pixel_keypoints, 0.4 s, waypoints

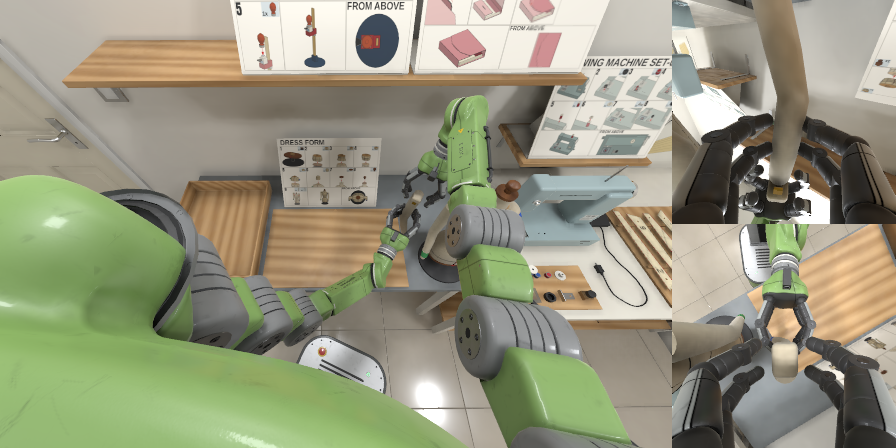R 256 -87 741, -19 65 74, -88 -45 17, 48, tips 18 -32 147, 18 32 147, -18 32 146, -18 -32 147. L 251 -41 829, 51 -82 27, -85 -44 27, 23, tips 18 20 145, 18 -20 146, -18 -19 146, -18 22 146. Base. Camera 1664, 0 -52 -85

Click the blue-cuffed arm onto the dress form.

R600408500589463502572451499t500506500i500495500m500495500r500505500 L555524500567478498575484502t500474487i500535482m500537480r500461479 B500500500
